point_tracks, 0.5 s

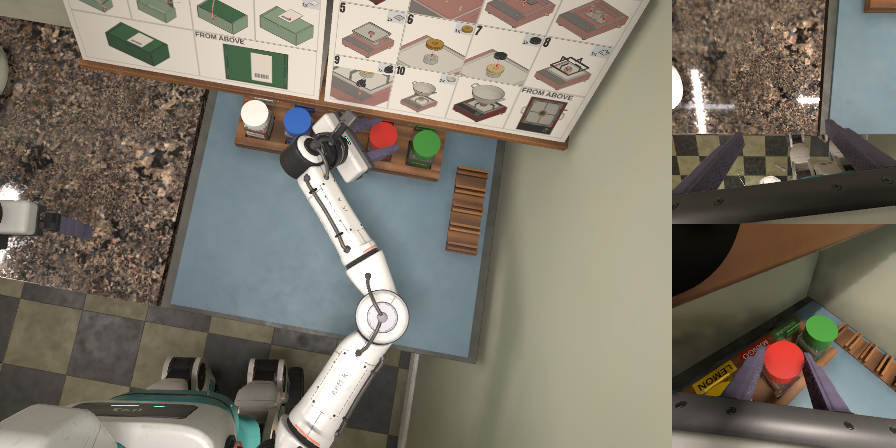R 100 -185 1066, 62 -27 74, 52 85 -12, 57. L -506 12 884, -1 15 99, 100 2 0, 128. Base. Camera 1158, 1 -15 -99
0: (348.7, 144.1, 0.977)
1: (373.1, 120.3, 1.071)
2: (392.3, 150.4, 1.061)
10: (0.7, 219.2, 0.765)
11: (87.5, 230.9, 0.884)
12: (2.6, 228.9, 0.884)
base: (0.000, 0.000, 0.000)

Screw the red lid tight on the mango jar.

0: (348.9, 144.0, 0.978)
1: (371.4, 118.4, 1.073)
2: (393.6, 153.1, 1.062)
10: (0.7, 218.9, 0.765)
11: (87.5, 230.8, 0.884)
12: (2.7, 228.7, 0.884)
